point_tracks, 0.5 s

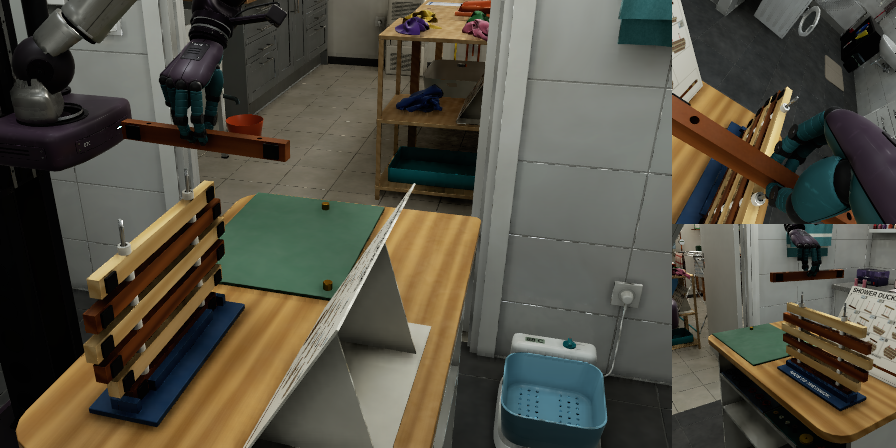R -203 -138 1059, -3 92 40, -35 36 -86, 13, tips 15 33 124, 24 61 125, 6 61 125, -10 42 56, -22 42 51. Base. Camera 689, 0 -90 -44
0: (197.1, 51.7, 1.011)
1: (206.6, 129.2, 1.073)
2: (195.4, 134.7, 1.044)
3: (0.015, 0.033, 0.124)
4: (0.024, 0.061, 0.125)
5: (0.006, 0.061, 0.125)
6: (-0.010, 0.042, 0.056)
7: (-0.022, 0.042, 0.051)
base: (0.000, 0.000, 0.000)

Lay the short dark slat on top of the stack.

0: (182.8, 55.2, 0.992)
1: (190.3, 134.9, 1.049)
2: (188.4, 138.6, 1.030)
3: (0.017, 0.049, 0.119)
4: (0.023, 0.052, 0.122)
5: (0.005, 0.054, 0.122)
6: (-0.011, 0.042, 0.057)
7: (-0.021, 0.041, 0.051)
